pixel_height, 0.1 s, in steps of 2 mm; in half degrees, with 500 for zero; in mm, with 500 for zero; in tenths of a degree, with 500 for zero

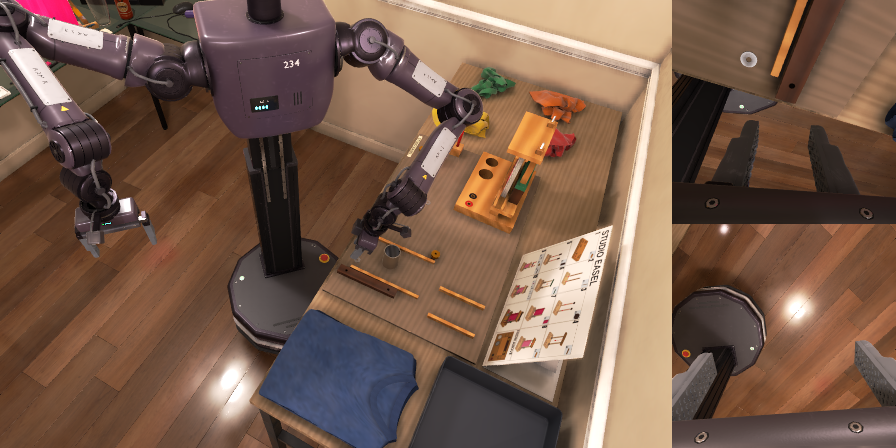R -437 841 573, 0 100 0, -95 0 -30, 110. L 96 1084 739, -29 95 6, -23 -1 -97, 39. Base. Camera 2000, 3 80 61, 100 -3 0

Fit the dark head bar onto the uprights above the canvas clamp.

R123243579 L354251456500522496500 B500500500
